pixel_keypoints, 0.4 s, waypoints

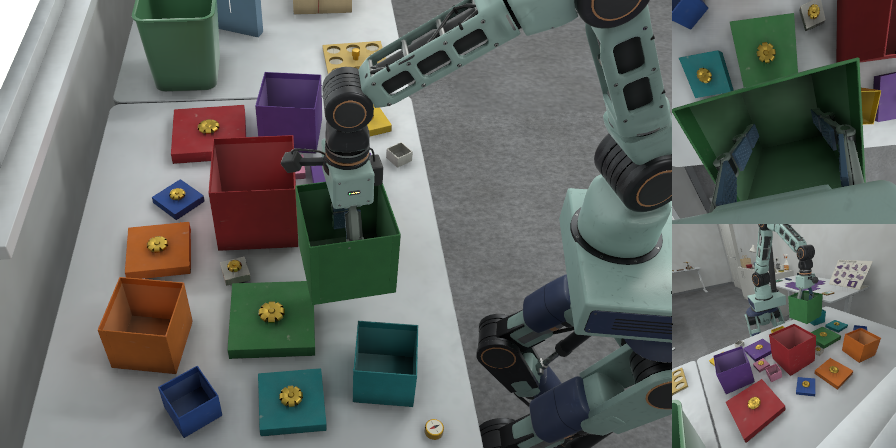R 17 29 1221, 1 70 71, -20 -70 69, 93. Base. Camera 1857, 0 -70 -71

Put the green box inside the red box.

R510444500517566499503487501 B515498509
